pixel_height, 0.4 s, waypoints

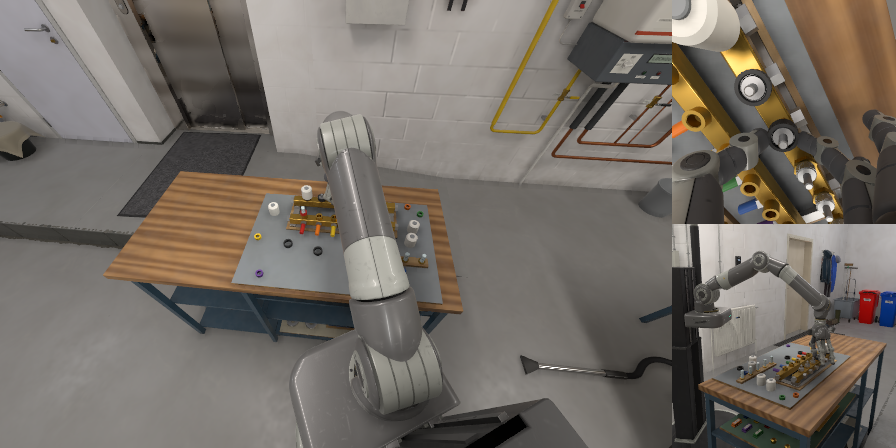R 7 763 769, 0 100 0, 61 0 80, 28, tips 0 -28 175, 30 94 176, 0 23 177, -30 95 176. Base. Head -22 51. Camera 861, 0 77 63, 100 0 0

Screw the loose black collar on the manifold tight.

R336196098500500500513t500493500i500508496m500507500r500508496 B500500500
